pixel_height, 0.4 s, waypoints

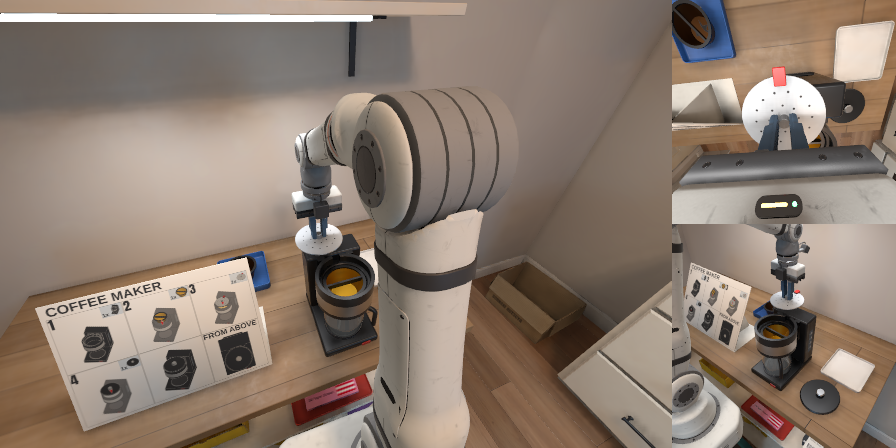R -45 437 521, 0 100 0, 94 0 33, 15. Base. Camera 731, 0 62 79, 100 0 0

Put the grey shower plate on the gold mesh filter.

R339254286499500500485 B500500500
